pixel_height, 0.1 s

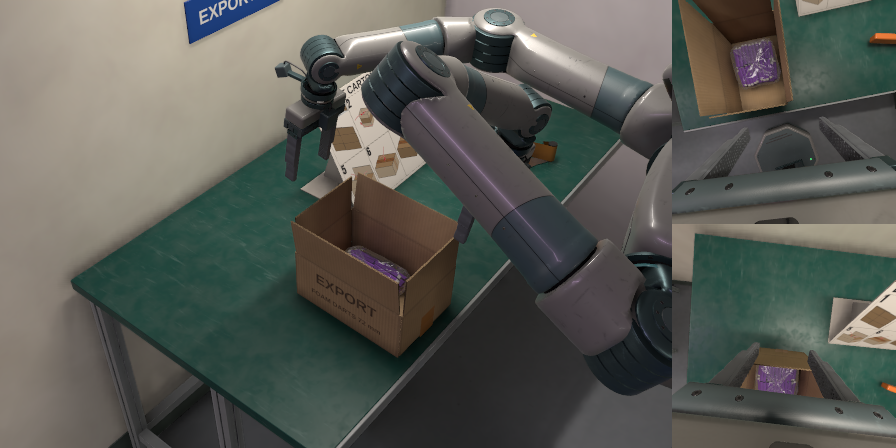R -58 923 1295, -13 98 11, 66 0 75, 90. L 279 922 1115, -13 98 11, 66 0 75, 128. Base. Camera 1204, 0 64 77, 100 0 0

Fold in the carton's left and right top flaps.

R307169262500500500500 L480224264500500500500 B500500500
